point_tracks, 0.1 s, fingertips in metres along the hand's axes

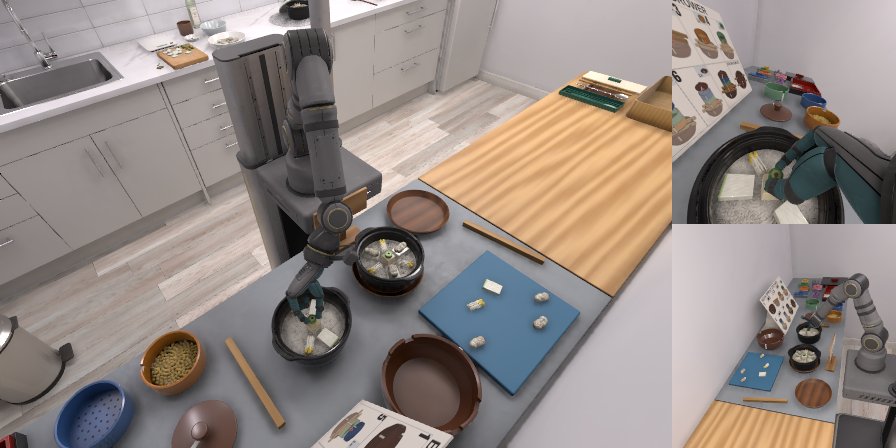R -52 193 710, 24 92 30, -92 31 -24, 7, tips 13 24 105, 13 50 105, 5 37 60. Base. Camera 727, -5 -69 -72
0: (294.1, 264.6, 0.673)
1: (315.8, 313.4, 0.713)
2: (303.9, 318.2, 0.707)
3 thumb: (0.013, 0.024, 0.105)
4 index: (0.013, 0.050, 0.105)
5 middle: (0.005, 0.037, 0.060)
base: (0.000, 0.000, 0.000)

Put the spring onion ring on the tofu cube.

0: (294.4, 266.8, 0.679)
1: (314.3, 315.8, 0.718)
2: (305.3, 319.4, 0.713)
3 thumb: (0.013, 0.027, 0.104)
4 index: (0.013, 0.048, 0.105)
5 middle: (0.005, 0.037, 0.059)
